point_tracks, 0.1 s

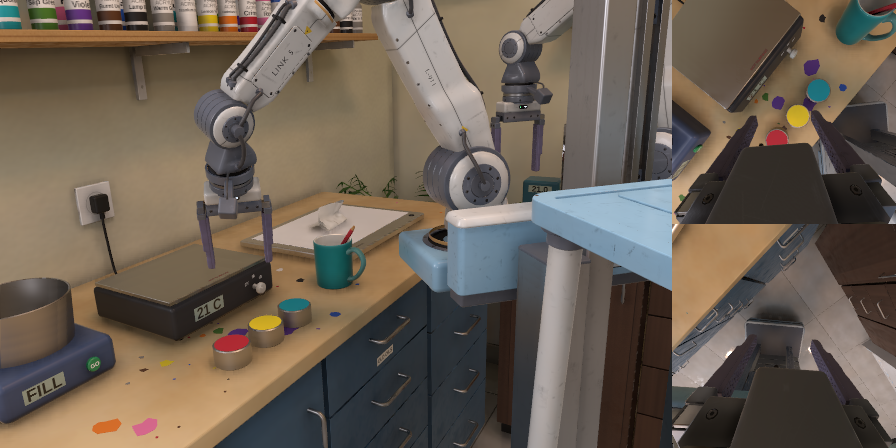R 383 -121 1205, 5 96 28, 98 -11 19, 80. L -155 53 914, -1 80 60, 98 -10 16, 80. Camera 450, -5 -96 -28
0: (517.1, 108.9, 1.172)
1: (493.2, 168.3, 1.196)
2: (536.4, 164.2, 1.215)
10: (231.9, 193.9, 0.843)
11: (269.8, 252.4, 0.922)
12: (207.5, 259.3, 0.906)

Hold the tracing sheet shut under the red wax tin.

0: (517.0, 109.0, 1.172)
1: (493.1, 168.4, 1.196)
2: (536.3, 164.2, 1.215)
10: (224.8, 213.8, 0.820)
11: (264.8, 272.1, 0.899)
12: (200.6, 279.3, 0.885)
